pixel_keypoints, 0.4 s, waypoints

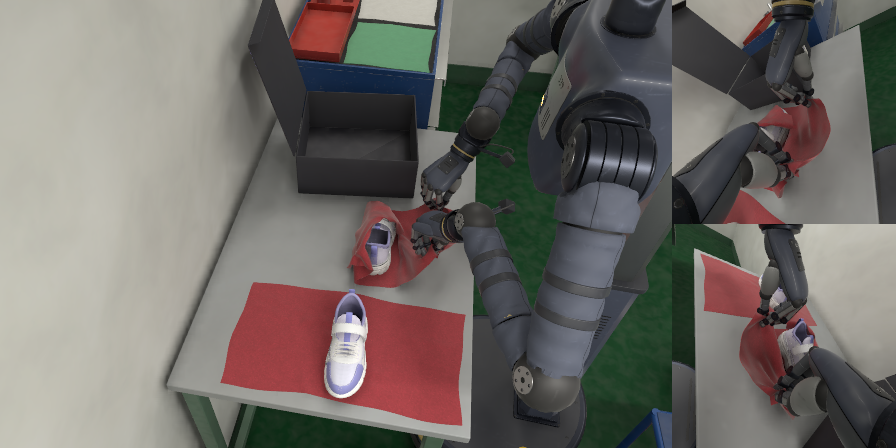R 249 -39 1340, -1 68 73, -82 42 -40, 0, tips 13 41 124, 21 51 126, 2 48 125, -13 47 122, -27 49 109. L 218 53 1243, -1 67 74, 49 65 -58, 0, tips 14 -40 126, 22 -51 126, 6 -50 126, -12 -47 121, -28 -49 110. Base. Camera 1055, 0 -68 -74

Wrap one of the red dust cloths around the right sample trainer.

R589398486586454487580459487t506535481i498478489m503490495r500501500l500500500 L579455484t505460480i497522489m499512493l500500500 B500500500
